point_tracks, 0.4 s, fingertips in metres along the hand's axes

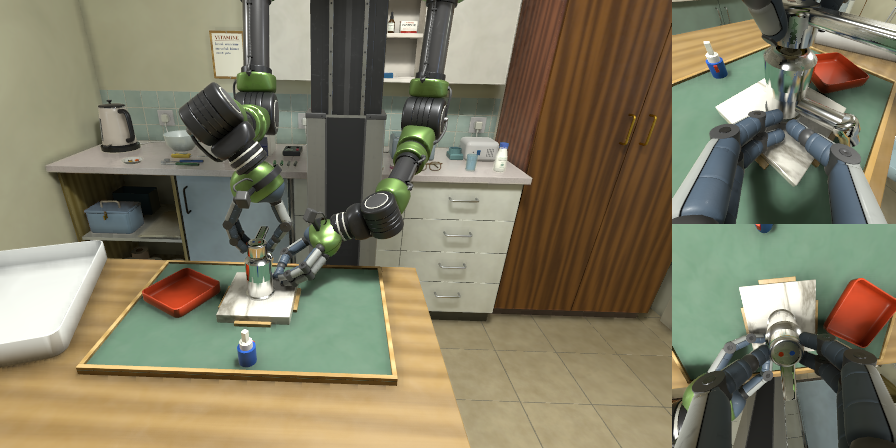R -142 35 687, -8 90 43, -100 -8 -1, 28, tips 0 -22 145, 12 24 147, -12 22 146. L -107 103 749, -71 65 -26, -59 -35 73, 1, tips 0 11 145, 12 -9 146, -12 -6 145. Base. Camera 1343, 2 -90 -43
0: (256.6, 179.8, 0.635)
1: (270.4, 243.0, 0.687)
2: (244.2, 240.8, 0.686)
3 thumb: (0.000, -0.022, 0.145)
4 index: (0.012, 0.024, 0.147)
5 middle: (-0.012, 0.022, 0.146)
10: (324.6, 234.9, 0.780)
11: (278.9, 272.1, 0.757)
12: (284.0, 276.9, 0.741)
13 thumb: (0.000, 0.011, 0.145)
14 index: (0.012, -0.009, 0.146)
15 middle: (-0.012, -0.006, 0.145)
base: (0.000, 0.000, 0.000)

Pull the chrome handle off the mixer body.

0: (233.9, 169.1, 0.590)
1: (245.9, 237.3, 0.641)
2: (227.1, 235.7, 0.641)
3 thumb: (0.000, 0.008, 0.130)
4 index: (0.012, -0.004, 0.136)
5 middle: (-0.012, -0.003, 0.136)
10: (324.2, 237.3, 0.783)
11: (277.8, 273.7, 0.764)
12: (285.0, 280.5, 0.742)
14 index: (0.012, -0.010, 0.146)
15 middle: (-0.012, -0.023, 0.151)
